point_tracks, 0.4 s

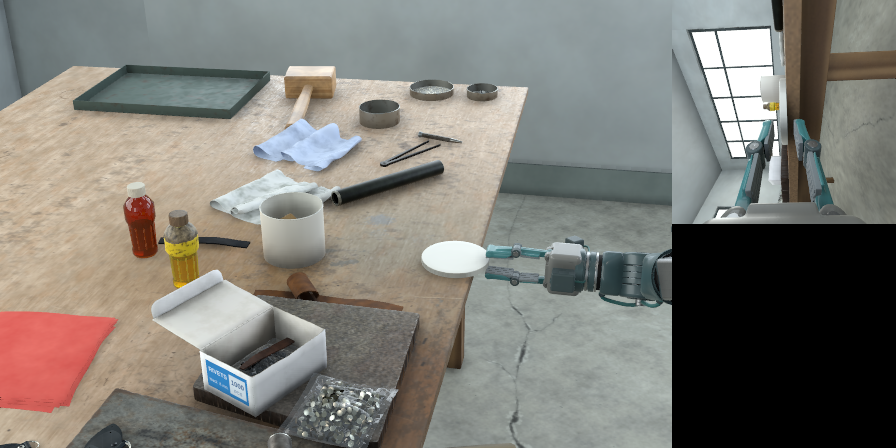R 258 62 1574, -96 -9 25, 4 89 45, 26. Camera 780, -4 -89 -45
0: (570.8, 268.8, 1.543)
1: (495.1, 249.1, 1.563)
2: (494.2, 273.7, 1.584)

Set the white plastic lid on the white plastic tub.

0: (570.3, 268.7, 1.543)
1: (494.3, 256.1, 1.569)
2: (493.9, 266.9, 1.578)
